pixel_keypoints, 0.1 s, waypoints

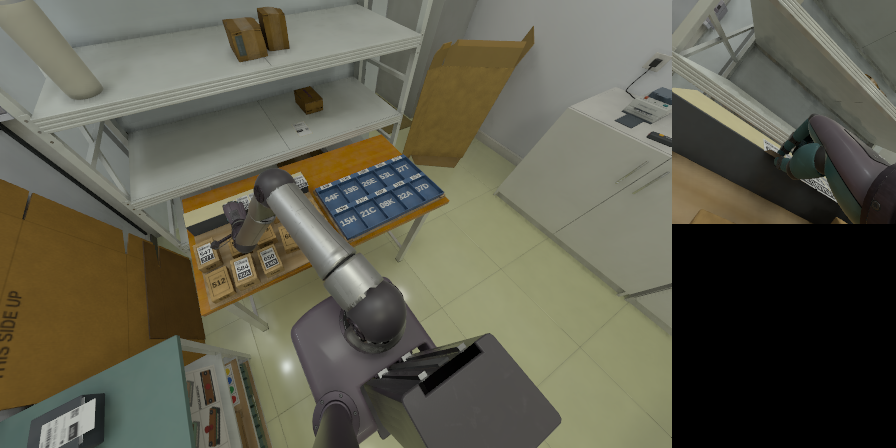R -446 -56 963, -34 -12 93, -34 -91 -24, 0, tips 15 40 125, 16 53 126, 6 44 74, -10 40 66, -21 39 59. Base. Camera 1618, 0 -56 -83

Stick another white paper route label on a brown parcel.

R393482500397482500395476500t501505498i501495499m500500498r500500497l500500498 B500499500
